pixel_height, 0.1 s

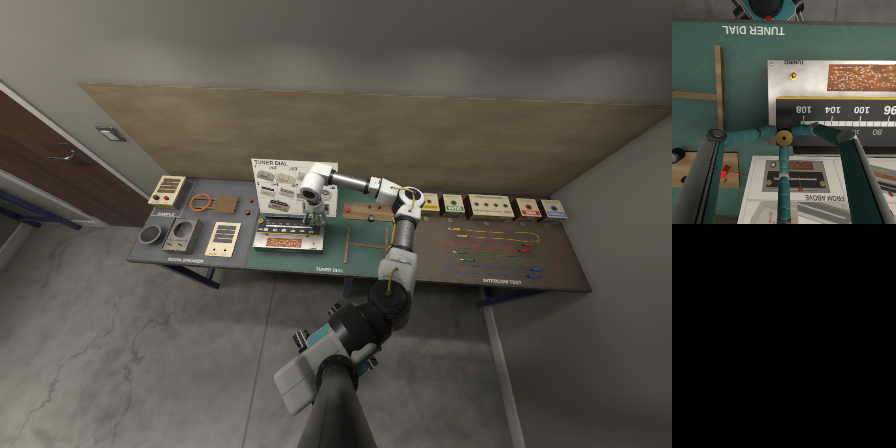R -91 964 507, 0 100 0, -84 0 54, 26, tips 0 -19 199, 17 10 199, -17 10 199. Base. Head -35 62. Camera 1080, 0 89 46, 100 0 0

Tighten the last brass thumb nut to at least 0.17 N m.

R317223115500492500501t500500500i501500500m499500500 E501500
